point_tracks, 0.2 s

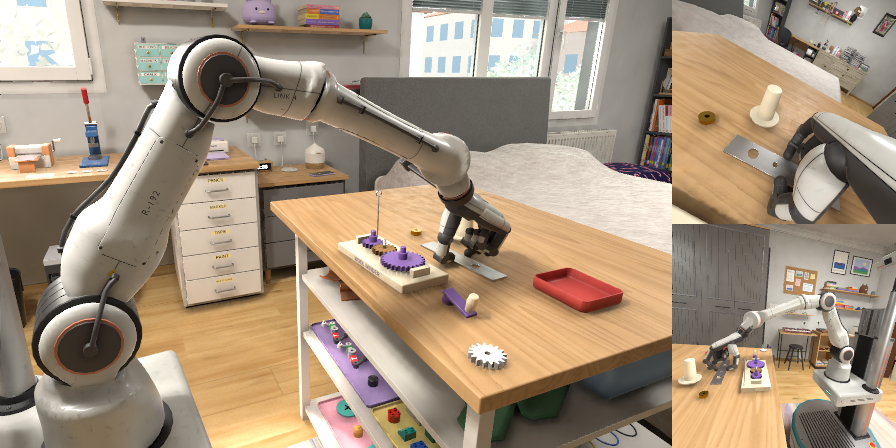R 270 80 1007, -9 87 48, 88 -15 45, 19, tips 24 38 155, 25 93 157, 9 64 89, -14 61 79, -32 59 73. Base. Camera 393, 0 -95 -32
0: (471.3, 210.9, 0.950)
1: (451.7, 261.4, 0.998)
2: (465.2, 258.0, 1.015)
3: (0.024, 0.038, 0.155)
4: (0.025, 0.093, 0.157)
5: (0.009, 0.064, 0.089)
6: (-0.014, 0.061, 0.079)
7: (-0.032, 0.059, 0.073)
base: (0.000, 0.000, 0.000)

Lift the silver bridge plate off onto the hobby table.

0: (471.3, 212.2, 0.950)
1: (451.4, 262.6, 0.998)
2: (465.3, 259.2, 1.016)
3: (0.024, 0.037, 0.155)
4: (0.025, 0.094, 0.157)
7: (-0.031, 0.059, 0.073)
